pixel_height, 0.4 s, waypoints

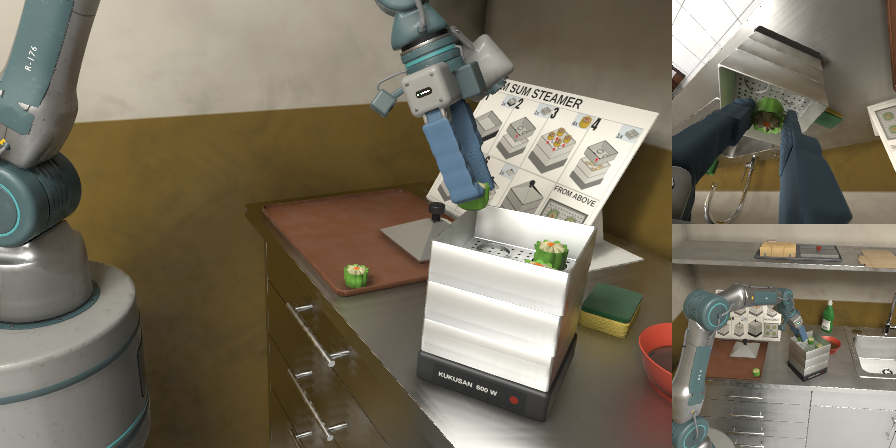R 172 218 679, 39 90 -19, 45 -1 89, 35. Camera 446, 1 37 93, 100 -2 0

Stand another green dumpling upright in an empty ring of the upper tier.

R489201221499509498499
